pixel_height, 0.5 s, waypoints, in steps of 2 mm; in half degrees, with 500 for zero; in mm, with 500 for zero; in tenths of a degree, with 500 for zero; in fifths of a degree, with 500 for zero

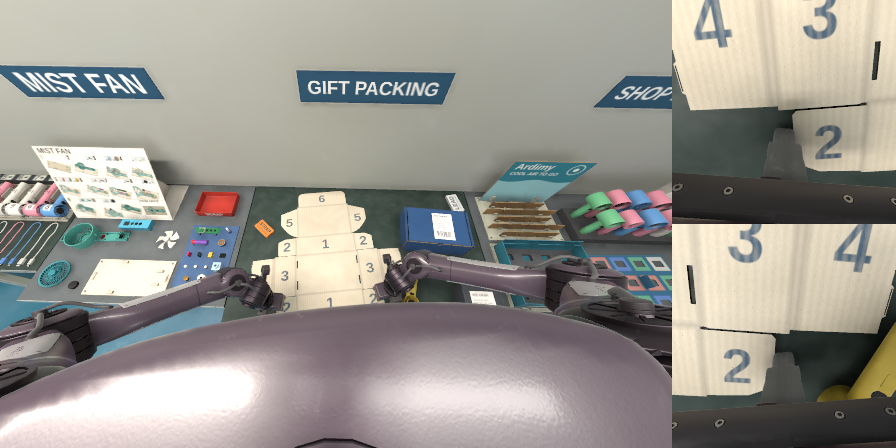R 182 827 178, 1 100 1, 96 -2 27, 0. L -221 827 138, -1 100 0, 100 1 -7, 0. Base. Head -6 60. Camera 1639, 0 87 49, 100 0 0

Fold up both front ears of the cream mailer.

R385294410525506516501 L272306410528494490500 B501500500 E500500
